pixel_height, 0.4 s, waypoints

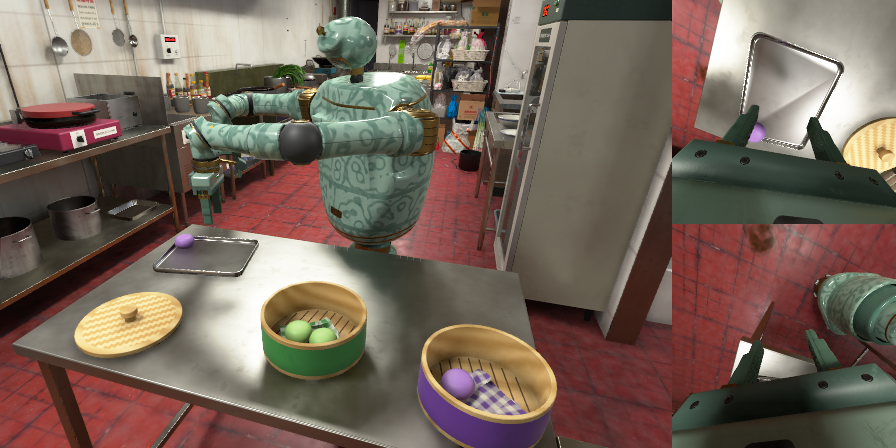R -351 410 1276, 0 100 0, 95 0 31, 60. L -321 423 977, 1 100 0, -2 0 -100, 68. Base. Camera 554, 1 42 91, 100 -1 0

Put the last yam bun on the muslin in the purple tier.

R228174144 L212213130500499500500 B520467500
